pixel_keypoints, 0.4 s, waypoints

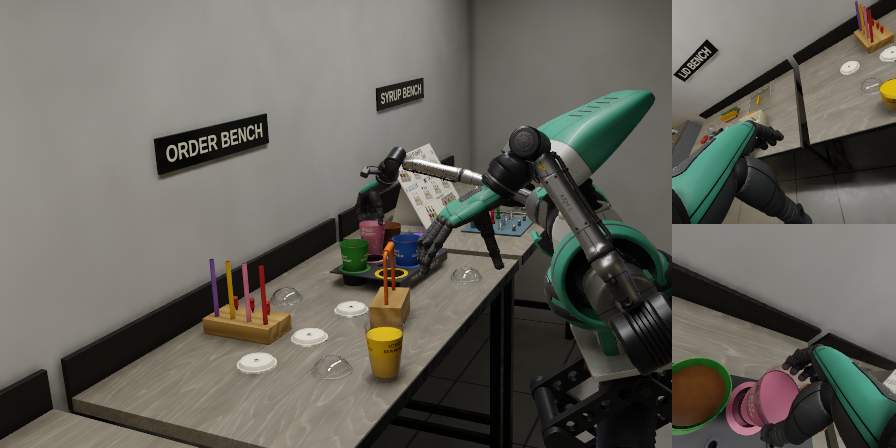R 107 -17 2290, 5 97 25, -61 -17 77, 78, tips 15 2 125, 21 94 125, 4 95 126, -13 92 121, -27 91 108. L 207 64 1217, 5 96 26, 99 -2 -14, 96, tips 15 12 123, 21 -106 124, 4 -106 125, -13 -107 122, -28 -104 102. Base. Camera 751, -5 -97 -26

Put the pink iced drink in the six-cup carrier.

R531443501541502505524496499t499529499i499485501m502491500r501495500l500501500 L623450500 B500500500
